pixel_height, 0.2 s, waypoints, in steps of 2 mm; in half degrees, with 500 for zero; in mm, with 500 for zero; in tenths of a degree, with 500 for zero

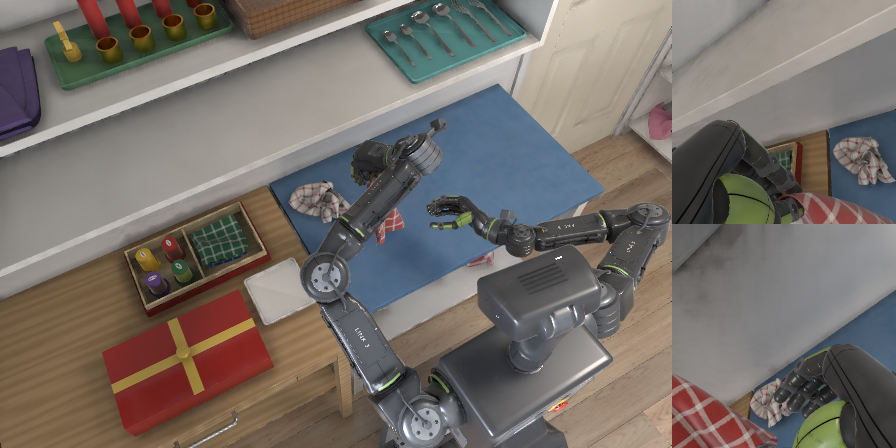R 208 1196 789, -97 23 -4, -5 -1 100, 37, tips 15 21 125, 21 72 125, 4 72 125, -12 73 121, -28 75 109. L 44 997 776, -8 99 11, 78 13 -61, 0, tips 16 -38 125, 21 -51 126, 4 -47 125, -13 -47 122, -27 -49 109. Base. Camera 2206, -3 84 54, 100 4 0

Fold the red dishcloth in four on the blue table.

R428218505500503500501t500500500l500500500 L367174603503485501500t500485495i499510496m500504498r500500500l499499500 B500500500
